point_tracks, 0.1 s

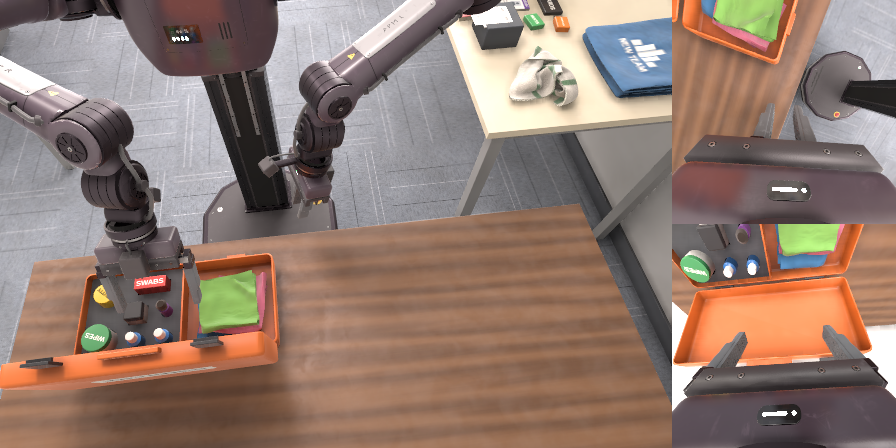R -285 121 731, 7 84 53, 99 -11 5, 110. L -72 -37 923, -22 57 79, -37 -80 48, 26. Base. Camera 939, -2 -51 -86
0: (134.9, 236.4, 0.667)
1: (116.7, 303.1, 0.728)
2: (198.4, 293.3, 0.734)
10: (309.8, 164.9, 0.828)
11: (295.7, 195.8, 0.934)
12: (303.2, 213.6, 0.912)
base: (0.000, 0.000, 0.000)

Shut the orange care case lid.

0: (115.6, 238.7, 0.638)
1: (97.8, 309.0, 0.697)
2: (183.3, 298.7, 0.703)
10: (309.7, 164.8, 0.828)
11: (295.6, 195.7, 0.934)
12: (303.1, 213.6, 0.912)
